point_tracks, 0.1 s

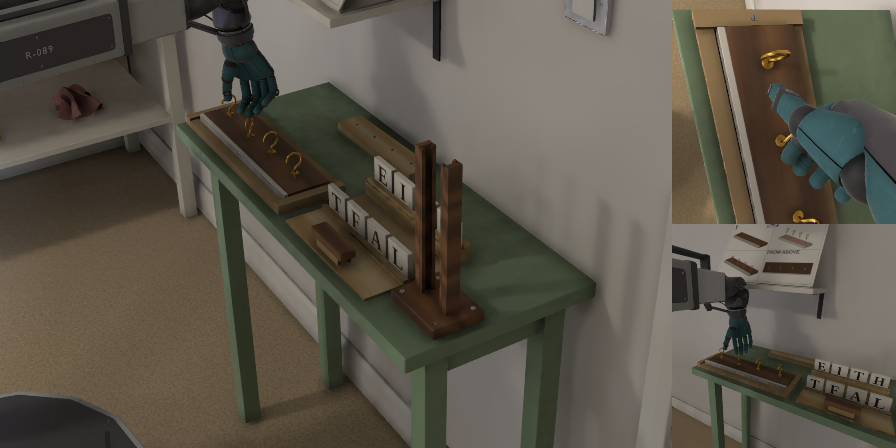R -177 -197 2016, -9 100 -2, 39 5 92, 0, tips 65 96 80, 23 71 106, 5 72 112, -12 68 106, -30 61 93. Base. Camera 1006, -4 -84 -54
0: (242.8, 47.2, 2.019)
1: (234.3, 112.5, 2.007)
2: (239.5, 114.1, 2.026)
3: (0.065, 0.096, 0.080)
4: (0.023, 0.071, 0.106)
5: (0.005, 0.072, 0.112)
6: (-0.012, 0.068, 0.106)
7: (-0.030, 0.061, 0.093)
base: (0.000, 0.000, 0.000)

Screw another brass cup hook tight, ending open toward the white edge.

0: (242.9, 52.7, 2.025)
1: (234.2, 117.9, 2.013)
2: (239.5, 119.5, 2.031)
6: (-0.012, 0.069, 0.106)
